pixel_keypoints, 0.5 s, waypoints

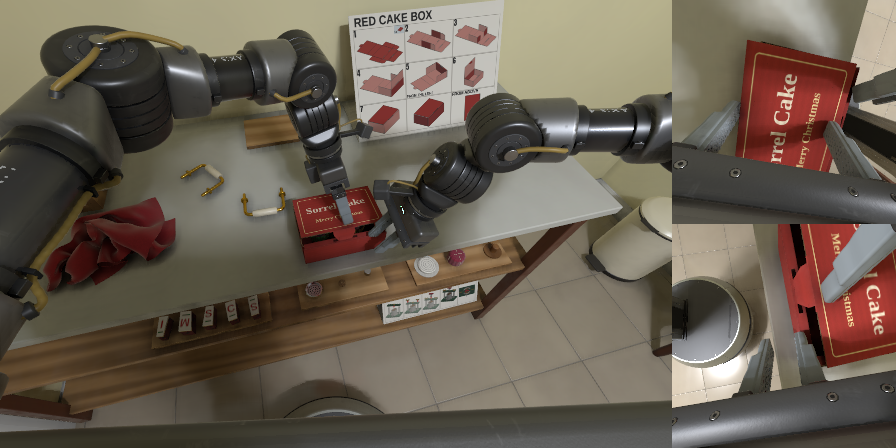R 83 31 618, -46 51 73, -27 -86 43, 25. L 12 -46 667, 25 69 68, 20 65 -73, 95. Base. Camera 588, 0 -59 -81

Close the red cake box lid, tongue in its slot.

R580474510545538510538512506 L490401491512496503500447492 B500500500
